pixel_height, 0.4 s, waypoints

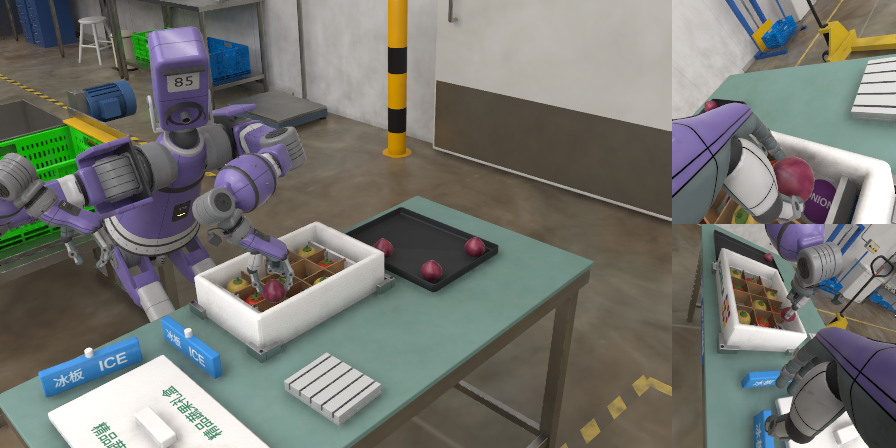R -526 673 1193, 0 100 0, 100 0 9, 32, tips 15 23 124, 21 70 126, 4 70 126, -13 70 122. L -165 791 1246, 3 100 -4, -100 2 -9, 26, tips 14 -18 124, 15 -74 125, 6 -45 63, -10 -44 55. Base. Camera 905, -2 46 89, 100 4 0

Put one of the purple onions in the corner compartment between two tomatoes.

R090256233500500500501t500500500i500500500m500500500r500500500 L273289107500499500485t502488498i501512498m500500500r500500500 B500500500
